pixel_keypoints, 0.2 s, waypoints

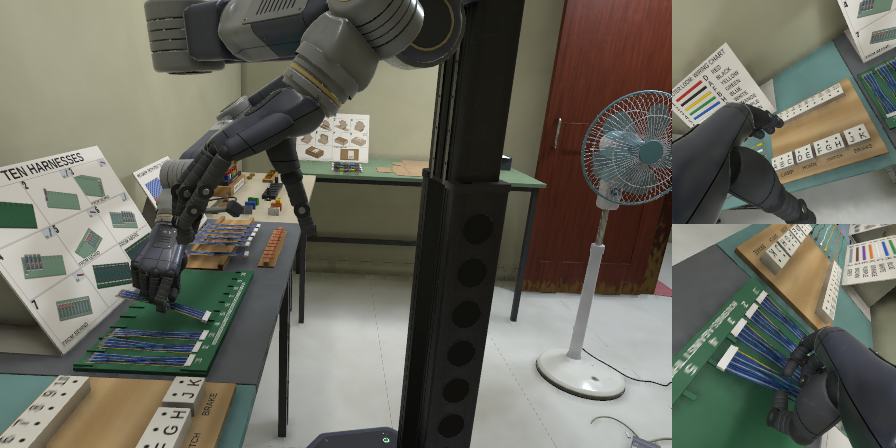R -293 145 799, -15 95 28, 1 29 -96, 8, tips 18 30 107, 18 62 108, 6 44 66, -10 42 59, -22 41 54. L -87 1 464, -4 96 28, 98 -1 19, 96, tips 15 12 123, 21 -106 124, 4 -106 125, -13 -107 122, -28 -104 102. Base. Camera 411, 4 -96 -28

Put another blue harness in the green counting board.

R333546496332638493327648499t500502498i500497498m500500500r500500501l501500500 L412316500470499500354501500 B500500500
